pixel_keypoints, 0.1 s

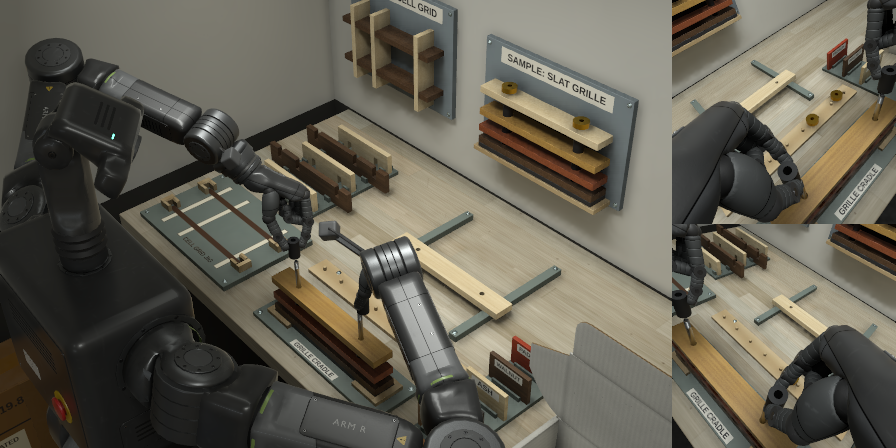R 45 112 1520, -33 62 71, 45 -56 69, 6, tips 15 31 124, 16 59 126, 7 45 62, -10 43 56, -22 42 51. L -70 29 1640, 14 96 22, -97 18 -15, 6, tips 15 -31 124, 16 -59 125, 7 -45 63, -10 -42 56, -22 -42 51. Base. Camera 2040, -6 -79 -61

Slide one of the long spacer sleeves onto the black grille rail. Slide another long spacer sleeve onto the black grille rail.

R552537502522612504527599501t502515495i502485495m500499501r500500500l500500500 L447426498453531498465528497t501486495i502513495m500500500r500500500l501501501 B500500500
